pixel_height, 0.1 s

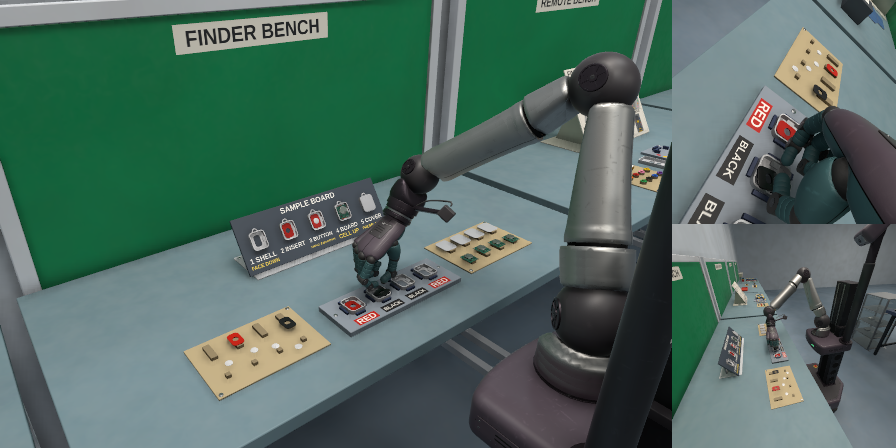R 76 590 878, 0 100 0, -80 0 -59, 1, tips 18 35 107, 19 58 108, 6 43 74, -10 40 66, -21 39 60. Base. Camera 625, -1 46 89, 100 1 0

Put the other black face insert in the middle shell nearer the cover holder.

R377282043500500500519t499488501i498513499m500500500r500500500l500500500
